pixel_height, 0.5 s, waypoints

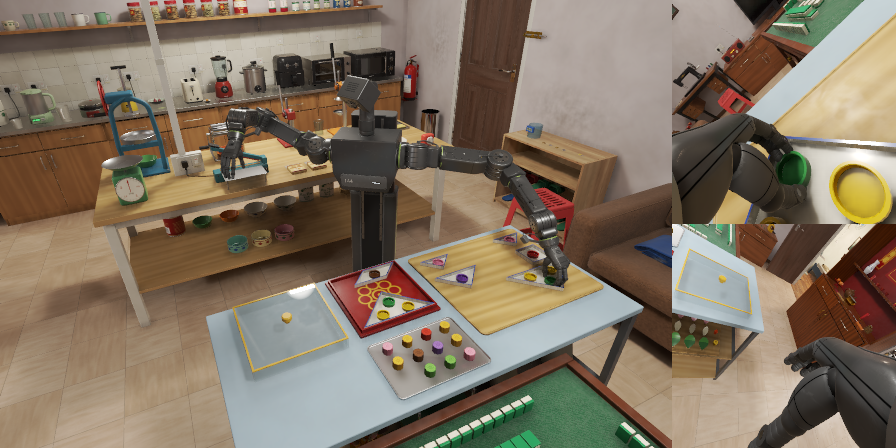R -402 600 1453, 0 100 0, -27 0 -96, 81, tips 13 -10 103, 18 89 104, 3 90 105, -11 90 102, -24 88 86. L 706 910 1126, -1 100 0, -41 0 91, 34, tips 13 -16 104, 21 -62 105, 5 -63 105, -9 -36 48, -17 -32 46. Base. Camera 934, -2 50 86, 100 4 0

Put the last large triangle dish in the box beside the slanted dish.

R237170333500500500500 L546269065500507500485t502478494i499512498m499512497r500500500l501500500 B500500500
